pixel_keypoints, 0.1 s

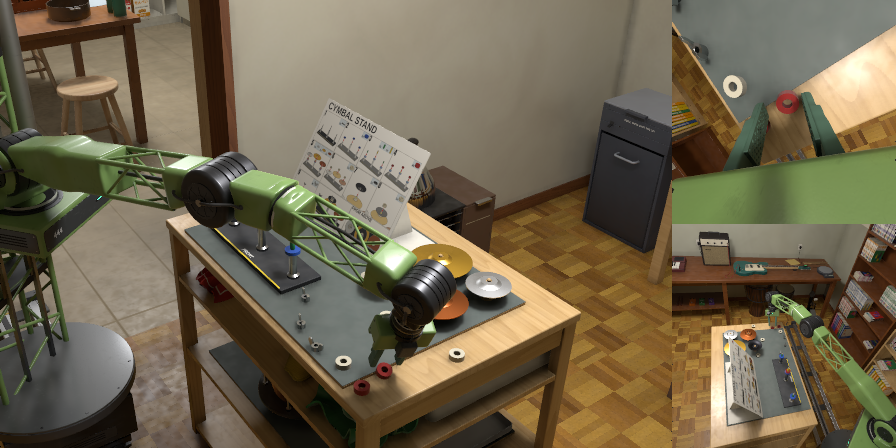R 96 269 1549, -23 63 74, 95 -1 31, 44. Base. Camera 1805, 0 -87 -50

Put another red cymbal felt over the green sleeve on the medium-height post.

R564657504532708503562704503 B500500500
